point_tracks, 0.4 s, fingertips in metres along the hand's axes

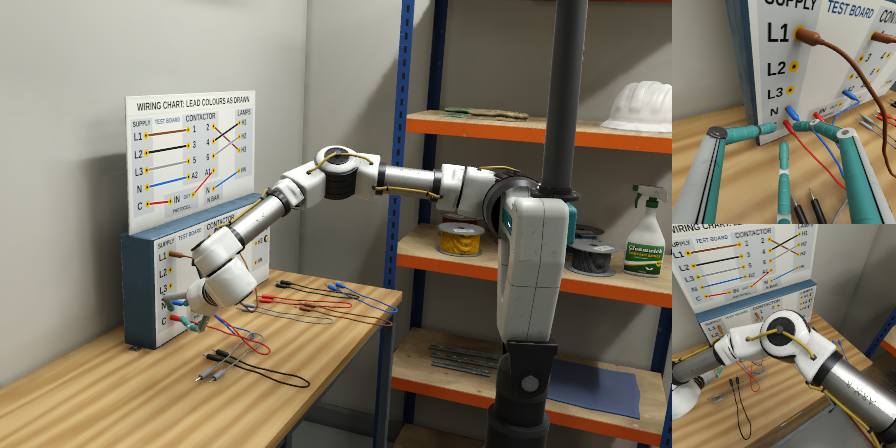R -359 199 1512, -54 28 79, 84 28 47, 28, tips 0 -20 199, 19 11 200, -18 10 200. Base. Camera 1525, 5 -97 -24
0: (199.0, 299.2, 1.417)
1: (169.7, 306.8, 1.501)
2: (189.6, 311.4, 1.524)
3 thumb: (0.000, -0.020, 0.199)
4 index: (0.019, 0.011, 0.200)
5 middle: (-0.018, 0.010, 0.200)
base: (0.000, 0.000, 0.000)

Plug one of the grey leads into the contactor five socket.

0: (213.6, 282.2, 1.408)
1: (172.8, 302.5, 1.458)
2: (190.8, 307.7, 1.487)
4 index: (0.018, 0.010, 0.200)
5 middle: (-0.018, 0.010, 0.199)
base: (0.000, 0.000, 0.001)
